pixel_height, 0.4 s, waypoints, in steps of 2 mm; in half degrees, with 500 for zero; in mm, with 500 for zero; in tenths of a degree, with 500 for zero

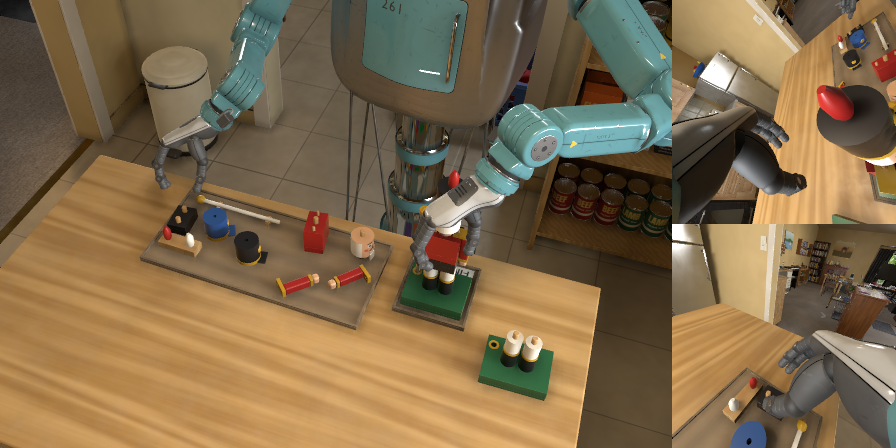R -303 962 997, -9 86 -51, -98 1 19, 49, tips 15 15 124, 21 78 125, 4 79 126. L 164 838 714, 3 99 -15, 95 2 31, 55, tips 15 -12 124, 21 -82 125, 4 -82 126. Base. Camera 1972, 0 73 68, 100 1 0

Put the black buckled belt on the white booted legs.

R179197481508509499501t501500500i500500500m500500500 L394207580487536497501t500500500i500500500m500500500 B500500500
